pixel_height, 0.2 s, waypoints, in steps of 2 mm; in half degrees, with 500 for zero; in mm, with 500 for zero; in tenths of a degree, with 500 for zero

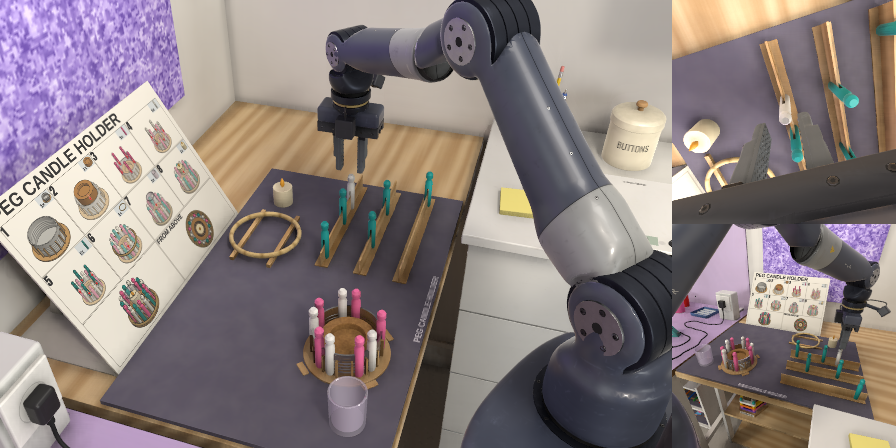R 23 655 1052, 0 100 0, 96 0 -30, 30. Base. Camera 1567, 0 60 80, 100 1 0

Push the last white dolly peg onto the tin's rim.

R350168450500500501500 B500500500
